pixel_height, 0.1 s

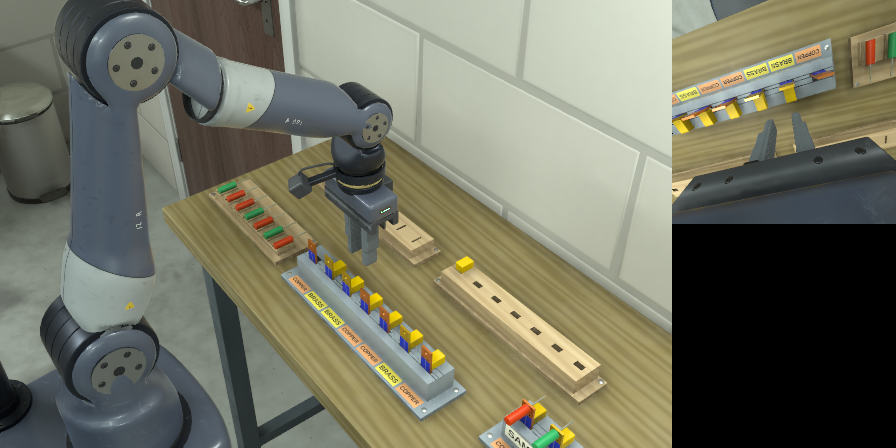R 5 746 872, 0 100 0, -57 0 82, 25. Base. Camera 827, -3 62 78, 100 4 0

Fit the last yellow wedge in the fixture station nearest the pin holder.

R396247080500500500500 B500500500
